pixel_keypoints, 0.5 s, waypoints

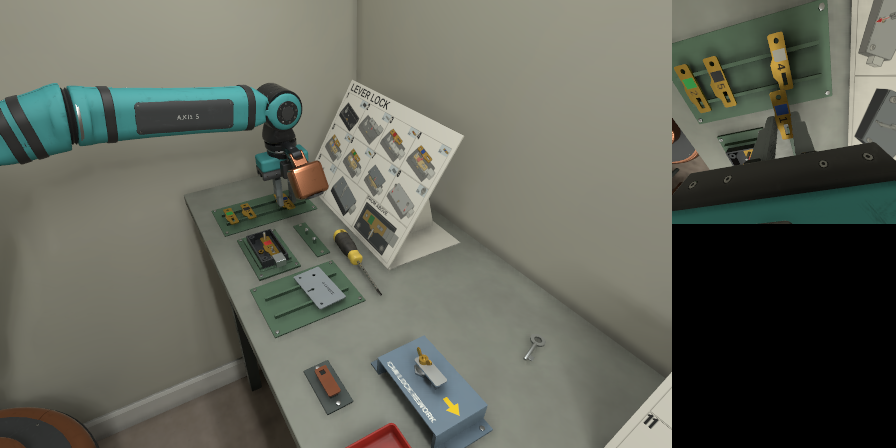R -119 -61 994, 2 82 58, 88 -29 38, 21. Camera 574, -2 -82 -57

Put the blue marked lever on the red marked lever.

R427434393430509403438505396
